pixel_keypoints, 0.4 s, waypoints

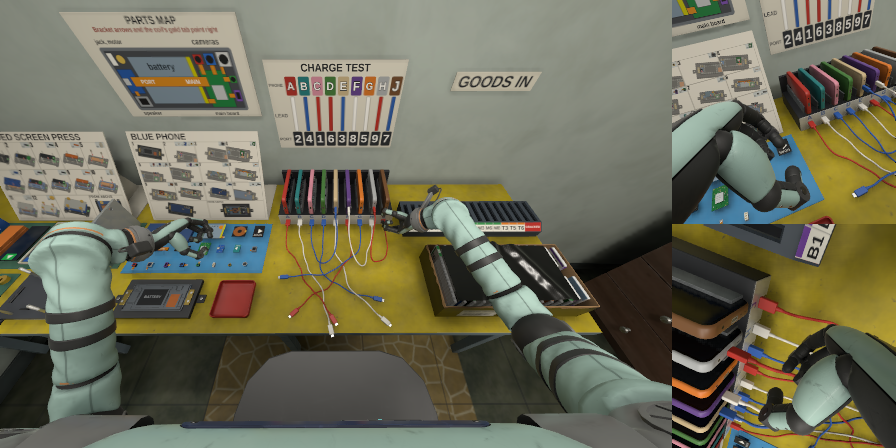R 135 -18 687, -87 -28 40, 13 66 74, 11, tips 15 23 91, 15 56 91, 5 36 62. L -286 46 511, 57 48 66, 5 79 -61, 14, tips 14 -21 91, 14 -58 91, 6 -37 62. Base. Head 0 49. Camera 1443, 0 -62 -79

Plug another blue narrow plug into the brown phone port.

R568493445525495455527500448t500501500i500499500m500500500 L316489503371540498377517506t500500500i500500500m500500500 B500500500
